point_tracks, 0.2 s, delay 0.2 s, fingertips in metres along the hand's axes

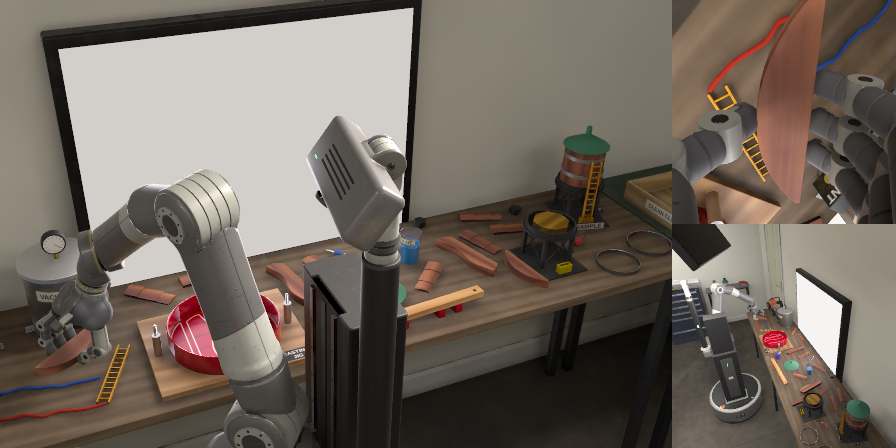R -545 255 1636, -38 74 55, -83 -54 14, 35, tips 0 -31 175, 30 28 178, 0 28 178, -30 28 178. Base. Camera 1226, 1 -86 -51
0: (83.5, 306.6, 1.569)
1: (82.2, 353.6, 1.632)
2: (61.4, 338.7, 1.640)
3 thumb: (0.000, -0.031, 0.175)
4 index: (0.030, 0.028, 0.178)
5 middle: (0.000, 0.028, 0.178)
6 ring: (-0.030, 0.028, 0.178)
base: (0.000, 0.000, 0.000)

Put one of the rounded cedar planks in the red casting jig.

0: (83.5, 306.7, 1.568)
1: (81.7, 346.3, 1.644)
2: (61.5, 346.0, 1.625)
3 thumb: (0.000, -0.020, 0.172)
4 index: (0.030, 0.021, 0.176)
5 middle: (0.000, 0.022, 0.176)
6 ring: (-0.030, 0.022, 0.177)
